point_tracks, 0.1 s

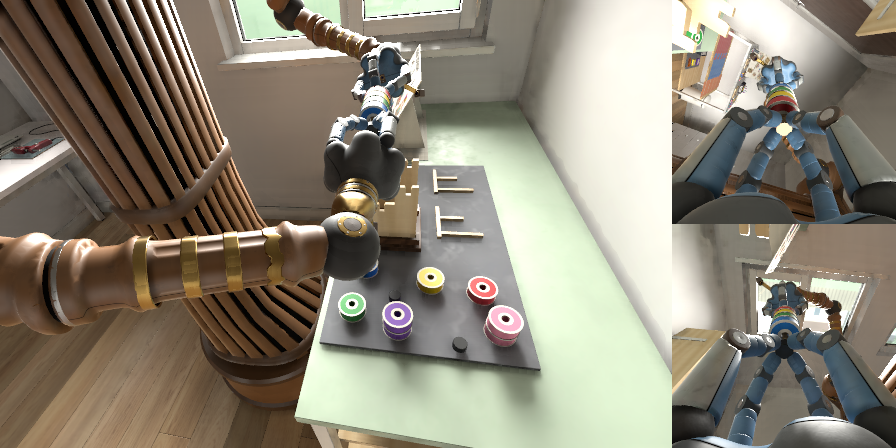R 64 -167 585, 18 -69 70, -83 -49 -27, 20, tips 0 -19 178, 20 0 178, 0 20 179, -19 0 178. L 94 -290 709, -18 65 -74, 92 -16 -37, 16, tips 0 18 178, 17 0 178, 0 -18 178, -18 0 178. Base. Camera 602, -11 -74 -66
0: (362.0, 169.0, 0.501)
1: (378.8, 137.7, 0.590)
2: (361.5, 125.4, 0.579)
3: (0.000, -0.019, 0.178)
4: (0.020, 0.000, 0.178)
5: (0.000, 0.020, 0.179)
6: (-0.019, 0.000, 0.178)
10: (381.5, 75.5, 0.797)
11: (385.4, 89.8, 0.702)
12: (369.8, 94.8, 0.715)
13: (0.000, 0.018, 0.178)
14: (0.017, 0.000, 0.178)
15: (0.000, -0.018, 0.178)
16: (-0.018, 0.000, 0.178)
base: (0.000, 0.000, 0.000)

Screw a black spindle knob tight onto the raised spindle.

0: (361.9, 169.3, 0.500)
1: (375.5, 135.6, 0.588)
2: (364.8, 127.9, 0.581)
3: (0.000, -0.008, 0.172)
4: (0.002, 0.000, 0.169)
5: (-0.001, 0.002, 0.169)
6: (-0.003, -0.001, 0.168)
10: (381.6, 75.5, 0.797)
11: (382.3, 90.7, 0.705)
12: (373.0, 93.7, 0.713)
13: (0.001, 0.004, 0.170)
14: (-0.006, -0.001, 0.163)
15: (0.001, 0.004, 0.165)
16: (0.005, -0.002, 0.164)
